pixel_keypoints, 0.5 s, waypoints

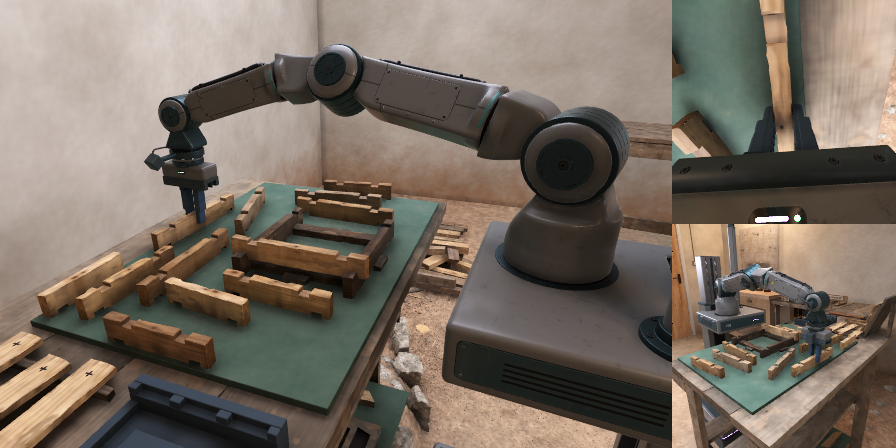R -309 -17 1010, 1 92 39, -91 -15 37, 18. Base. Camera 423, -2 -92 -40

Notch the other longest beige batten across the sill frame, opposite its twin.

R368362465377448468371445466 B500500500
